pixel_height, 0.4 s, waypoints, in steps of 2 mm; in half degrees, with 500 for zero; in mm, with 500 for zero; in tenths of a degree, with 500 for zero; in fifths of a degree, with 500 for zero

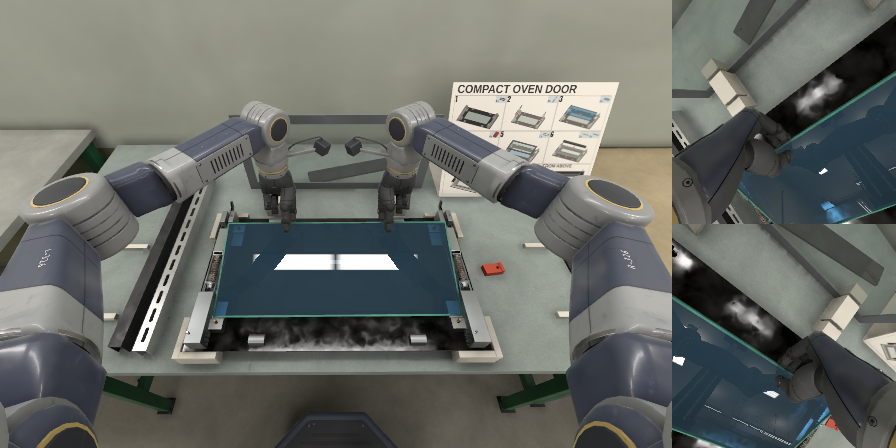R 118 539 424, 0 75 -66, 0 66 75, 0, tips 15 39 123, 24 54 126, 6 52 126, -10 43 56, -22 42 51. L -112 538 421, 1 75 -66, 2 -66 -75, 0, tips 15 -41 123, 25 -56 127, 7 -55 126, -10 -43 56, -22 -42 51. Base. Head 0 51. Camera 1455, 0 78 62, 100 0 0

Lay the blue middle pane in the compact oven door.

R385231445498500501500t500528487i498488495m499483489r500500500l500500500 L287230447498501500500t501473487i493526487m498513493r500500500l500500500 B500500500
